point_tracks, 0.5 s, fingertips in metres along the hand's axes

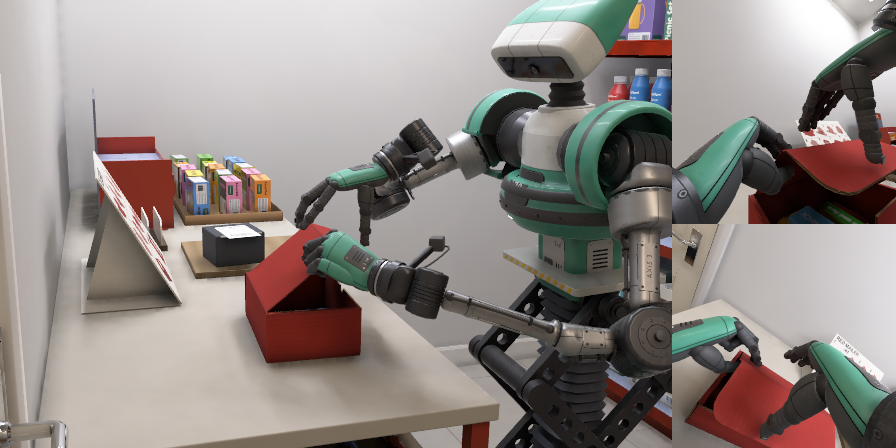R -3 12 1339, -31 94 12, -92 -27 -30, 96, tips 15 -12 123, 21 104 125, 4 107 126, -13 107 122, -28 104 103. L -35 61 1287, -58 22 79, 63 73 25, 1, tips 13 -32 123, 25 -48 124, 6 -48 124, -10 -43 56, -22 -42 51. Base. Camera 1379, 1 -98 -22
0: (355.1, 164.3, 1.324)
1: (363.5, 238.8, 1.356)
2: (302.2, 221.2, 1.321)
3 thumb: (0.015, -0.012, 0.123)
4 index: (0.021, 0.104, 0.125)
5 middle: (0.004, 0.107, 0.126)
6 ring: (-0.013, 0.107, 0.122)
7 little: (-0.028, 0.104, 0.103)
10: (357.4, 244.9, 1.193)
11: (318.3, 263.9, 1.290)
12: (310.3, 254.9, 1.284)
13 thumb: (0.013, -0.032, 0.123)
14 index: (0.025, -0.048, 0.124)
15 middle: (0.006, -0.048, 0.124)
16 ring: (-0.010, -0.043, 0.056)
17 little: (-0.022, -0.042, 0.051)
base: (0.000, 0.000, 0.000)

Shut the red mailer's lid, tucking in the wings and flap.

0: (340.5, 192.2, 1.324)
1: (339.6, 266.7, 1.352)
2: (282.2, 243.1, 1.318)
3 thumb: (0.016, -0.012, 0.123)
4 index: (0.021, 0.105, 0.124)
6 ring: (-0.013, 0.107, 0.121)
7 little: (-0.028, 0.105, 0.102)
10: (359.8, 248.8, 1.195)
11: (319.3, 266.2, 1.292)
12: (312.1, 257.2, 1.287)
13 thumb: (0.008, -0.053, 0.115)
14 index: (0.020, -0.040, 0.120)
15 middle: (0.005, -0.038, 0.119)
16 ring: (-0.010, -0.044, 0.055)
17 little: (-0.022, -0.042, 0.050)
